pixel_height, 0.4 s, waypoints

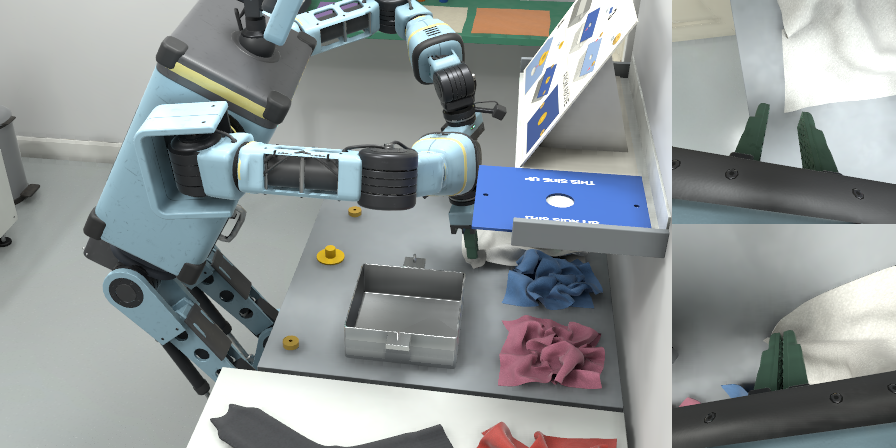R 250 1010 1484, 17 98 -6, 31 0 95, 2. L 273 950 1707, 22 97 -8, -50 4 -87, 31. Base. Camera 1041, -1 53 85, 100 2 0

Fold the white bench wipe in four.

R472250032500500500502 L471176078505529503500 B500500500
